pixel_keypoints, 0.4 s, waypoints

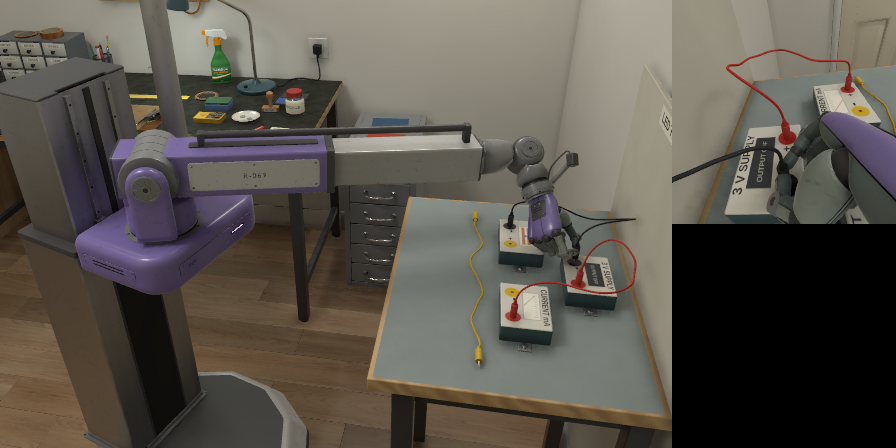R 486 60 1278, 67 73 16, -46 57 -68, 0, tips 17 37 103, 19 58 104, 7 32 71, -8 29 64, -17 31 57. Base. Camera 800, -3 -85 -53

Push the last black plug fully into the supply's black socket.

R703480500740541501738550501t502514491i502488493m500500499r500501499l501501501 B500500500
